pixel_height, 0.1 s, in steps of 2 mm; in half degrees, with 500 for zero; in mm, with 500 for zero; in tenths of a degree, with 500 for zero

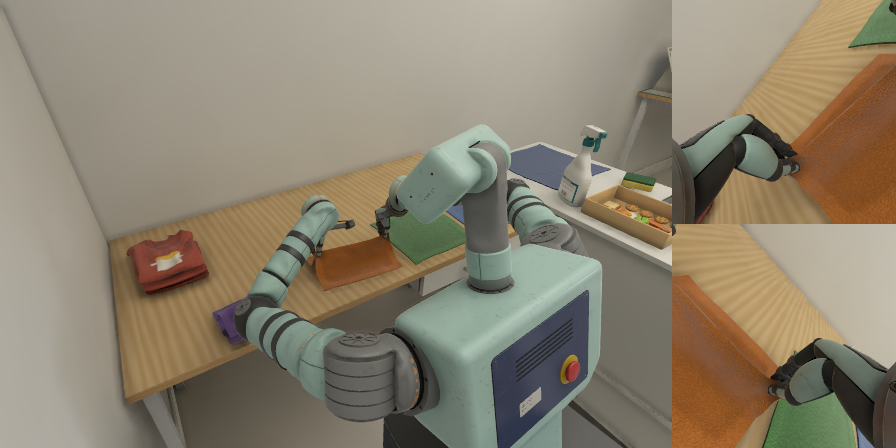R 116 671 963, 1 100 -4, -38 4 92, 0, tips 14 31 104, 18 43 106, 6 41 104. L -79 670 886, 2 100 -3, 38 -4 -93, 0, tips 12 -30 105, 18 -41 105, 3 -40 104. Base. Camera 1523, -2 55 84, 100 4 0

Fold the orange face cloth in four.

R385227438498499499500t503534480i497477486m498491494 L318245439497499499500t505464480i496524485m502510493 B500500500
